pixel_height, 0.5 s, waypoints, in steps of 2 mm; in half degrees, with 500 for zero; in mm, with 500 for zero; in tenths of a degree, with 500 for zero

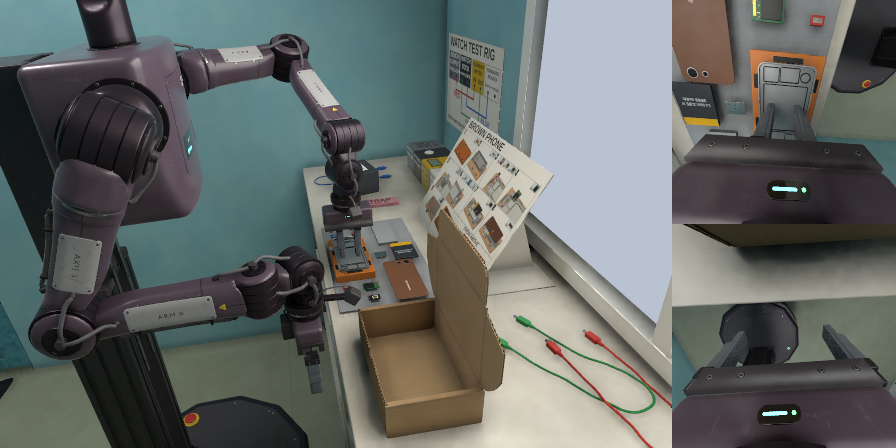R -97 642 663, 0 100 0, 17 0 -99, 110. L -15 593 973, 0 100 0, -99 0 -13, 26. Base. Camera 1395, -4 47 88, 100 8 0

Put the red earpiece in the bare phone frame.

R311361377500500500500 L346254411500502500497 B500500500
